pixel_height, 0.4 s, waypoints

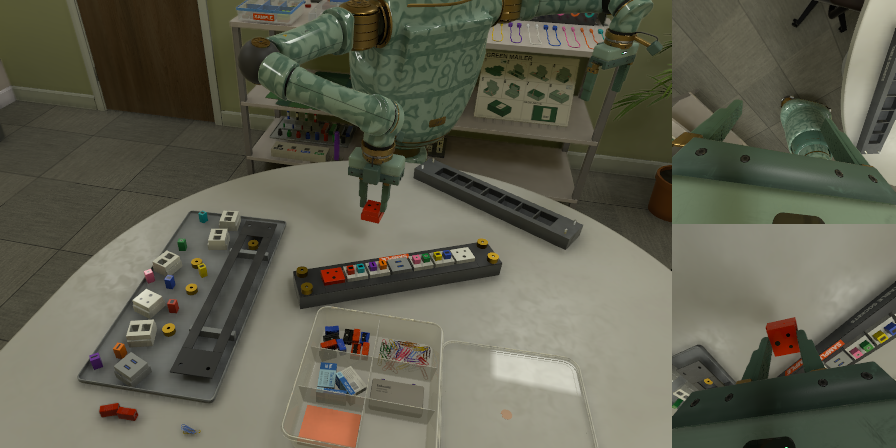R 90 657 941, -1 100 0, 94 1 -35, 36. L 691 529 1271, 0 100 0, -87 0 -50, 110. Base. Camera 763, 1 61 80, 100 -1 0

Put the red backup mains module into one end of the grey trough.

R410185107501446499490 L601090234500500500500 B500500500
